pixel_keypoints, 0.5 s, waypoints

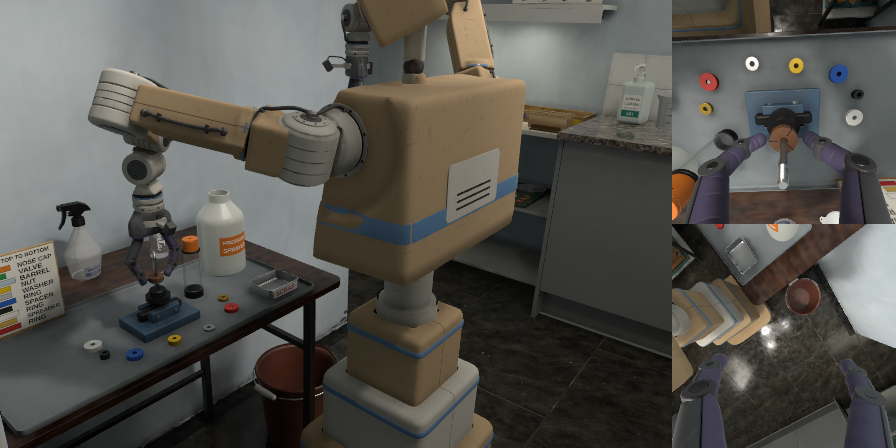R 49 -281 1439, -2 94 35, -21 -35 91, 126, tips 0 -74 146, 0 74 147. L -381 106 1177, -2 94 35, -65 26 -72, 41, tips 0 30 146, 0 -28 146. Base. Camera 645, 2 -94 -35

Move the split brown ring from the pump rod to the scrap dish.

R519265500i500500500 L315494500310578504329567496t500491500i500506500 B500500500
